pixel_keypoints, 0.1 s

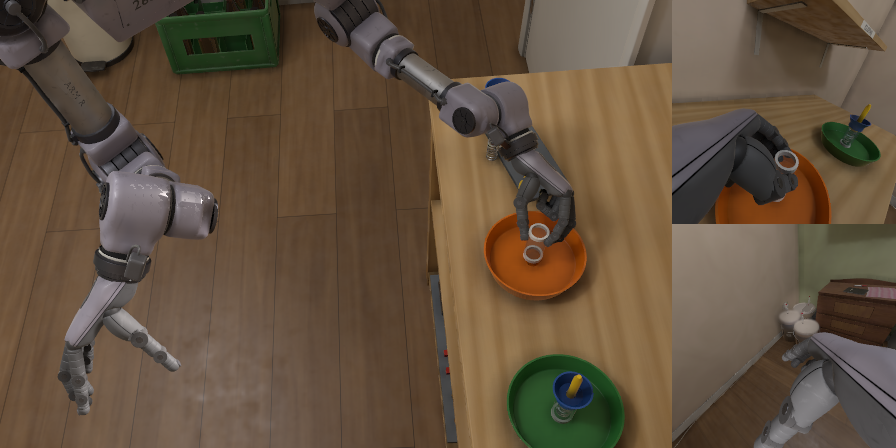R -257 194 912, 38 87 31, -92 40 -2, 96, tips 15 -12 123, 26 105 124, 5 106 125, -16 106 122, -40 102 103. L 331 19 1218, -17 97 16, -94 -21 27, 23, tips 14 -28 124, 22 -64 125, 5 -67 125, -12 -43 56, -28 -40 51. Base. Camera 1132, -8 -56 -82

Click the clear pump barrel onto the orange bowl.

R245612500 L714412507690517505708522508t506460481i498521492m500520491r500500500l500500500 B500500500
